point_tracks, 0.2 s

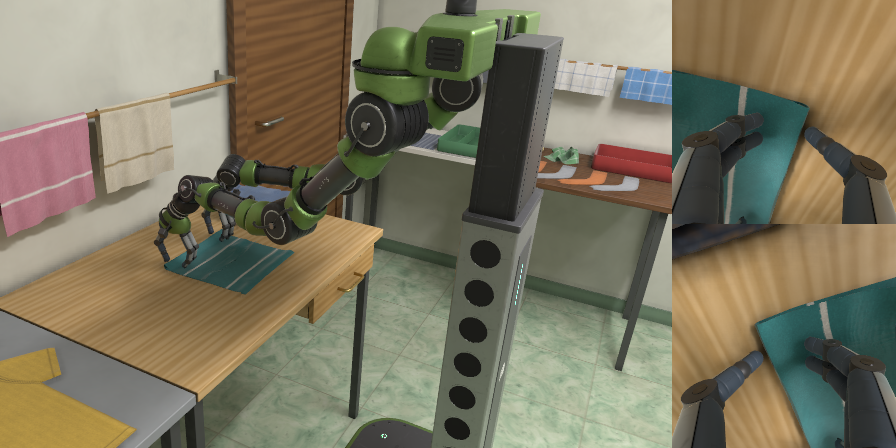R -369 27 1867, -6 91 42, 78 31 -55, 45, tips 0 -32 146, 12 30 147, -12 31 147. L -452 99 1698, -6 91 42, -96 -17 23, 45, tips 0 32 146, 12 -31 147, -12 -31 147. Base. Camera 1631, 5 -91 -41
0: (215.9, 195.9, 1.816)
1: (209.8, 228.3, 1.885)
2: (223.8, 234.9, 1.849)
3: (0.000, -0.032, 0.146)
4: (0.012, 0.030, 0.147)
5: (-0.012, 0.031, 0.147)
10: (173.7, 219.3, 1.648)
11: (165.4, 255.6, 1.706)
12: (186.1, 259.9, 1.691)
13: (0.000, 0.032, 0.146)
14: (0.012, -0.031, 0.147)
15: (-0.012, -0.031, 0.147)
base: (0.000, 0.000, 0.000)

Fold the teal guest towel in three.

0: (215.8, 197.3, 1.818)
1: (209.7, 229.5, 1.886)
2: (223.7, 236.2, 1.850)
10: (173.7, 220.6, 1.650)
11: (165.5, 256.9, 1.708)
12: (186.2, 261.2, 1.693)
